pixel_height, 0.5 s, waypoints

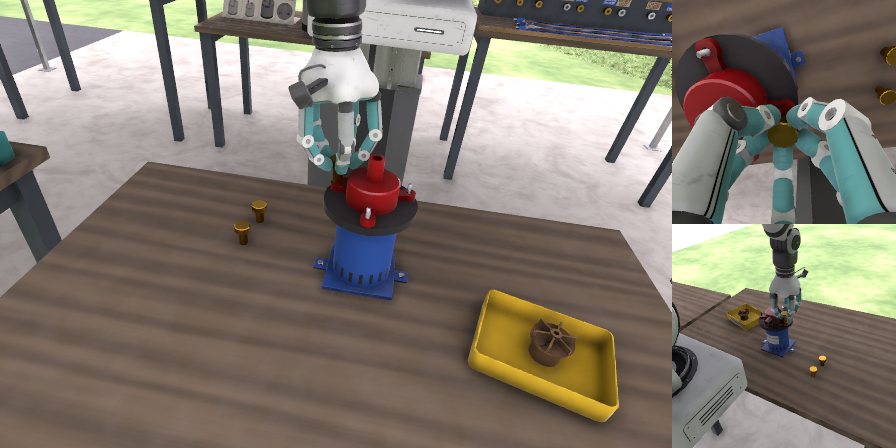R 24 283 527, 8 100 -5, -20 6 98, 20, tips 0 -19 147, 17 -5 146, 9 15 146, -11 14 146, -18 -7 146. Base. Camera 475, 4 60 80, 100 -7 0

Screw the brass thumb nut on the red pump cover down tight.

R338154196500510499487t500499500i499500500m499500500r500499500l501500500 B500500500
